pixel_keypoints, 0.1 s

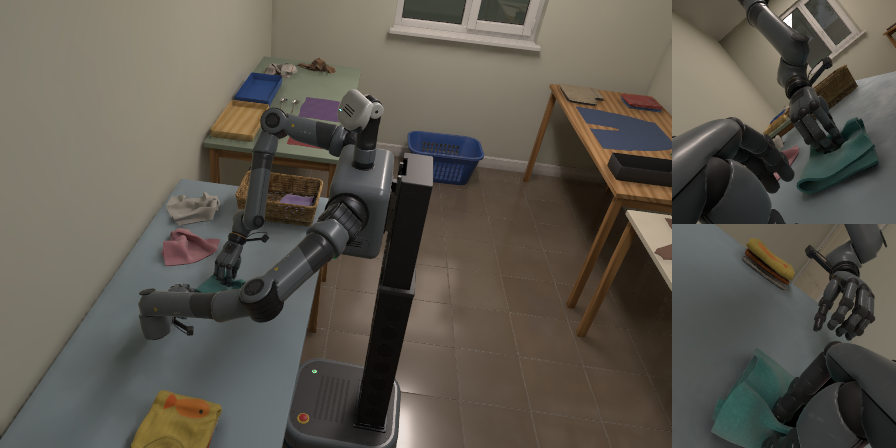R -372 199 1888, -16 90 40, -36 32 -87, 7, tips 18 28 123, 24 51 125, 6 52 125, -13 48 121. L -463 255 1704, -1 38 92, -15 91 -38, 40, tips 17 -19 124, 26 -75 124, 6 -75 125, -15 -75 121. Base. Camera 2098, 9 -82 -57

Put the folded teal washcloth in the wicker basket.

R395540501393584499391587504t503532488i498480491m500489495r500500500 L342605500350632501353608499t500500500i500500500m500501500r500501500 B500500500
